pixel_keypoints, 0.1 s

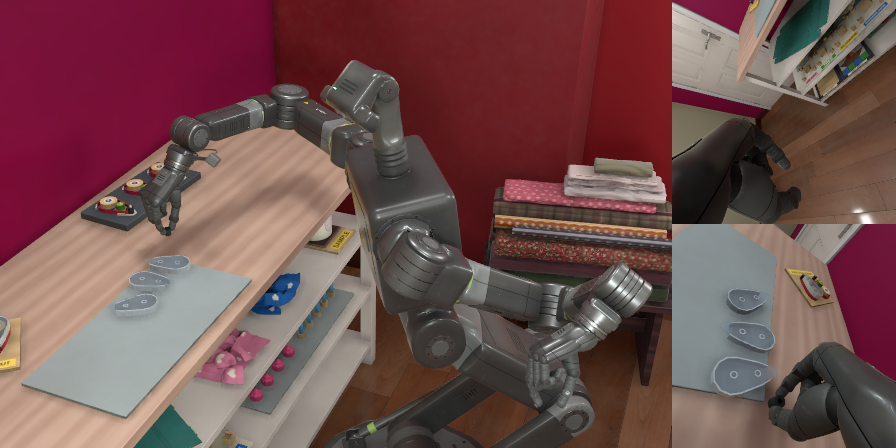R -387 8 2044, 2 86 50, -69 38 -62, 2, tips 15 34 125, 16 58 126, 6 44 66, -10 41 59, -22 41 54. L 358 294 1497, -3 99 11, 100 4 -9, 12, tips 15 -27 124, 16 -65 126, 7 -44 74, -10 -40 66, -21 -39 59. Base. Camera 1941, -1 -86 -51

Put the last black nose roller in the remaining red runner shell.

R327418524336483523330488525t503508498i501494498m500501500r500500500l500500500 L715655500t500500500i500500500m500500499r500500500l501500499 B500500500
